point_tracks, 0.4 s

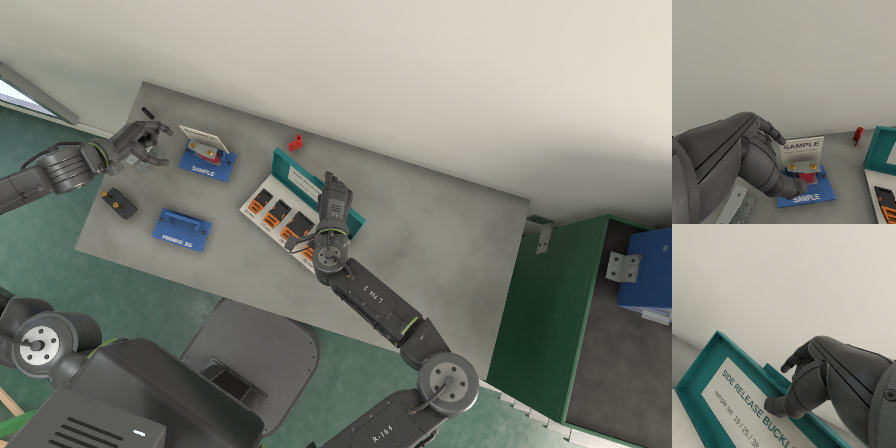R -25 -81 963, -18 -39 90, 28 -90 -33, 24, tips 13 14 105, 13 64 105, 5 37 62, -8 34 55, -18 33 50. L -354 -160 918, 57 17 81, -7 99 -15, 34, tips 13 -7 104, 13 -71 105, 5 -36 62, -8 -33 56, -18 -32 51. Base. Camera 1911, 2 -15 -99
0: (332.7, 205.0, 0.854)
1: (320.6, 195.0, 0.970)
2: (326.1, 176.2, 0.956)
3: (0.013, 0.014, 0.105)
4: (0.013, 0.064, 0.105)
5: (0.005, 0.037, 0.062)
6: (-0.008, 0.034, 0.055)
7: (-0.018, 0.033, 0.050)
10: (108.3, 126.2, 0.821)
11: (163.3, 158.4, 0.914)
12: (166.6, 133.6, 0.922)
13: (0.013, -0.007, 0.104)
14: (0.013, -0.071, 0.105)
15: (0.005, -0.036, 0.062)
16: (-0.008, -0.033, 0.056)
17: (-0.018, -0.032, 0.051)
base: (0.000, 0.000, 0.000)

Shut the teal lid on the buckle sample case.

0: (329.6, 209.3, 0.856)
1: (317.8, 198.8, 0.972)
2: (323.3, 180.0, 0.958)
3: (0.013, 0.013, 0.105)
4: (0.013, 0.065, 0.105)
5: (0.004, 0.037, 0.063)
7: (-0.018, 0.033, 0.051)
10: (108.2, 126.2, 0.821)
11: (163.3, 158.3, 0.914)
12: (166.6, 133.6, 0.922)
15: (0.005, -0.037, 0.061)
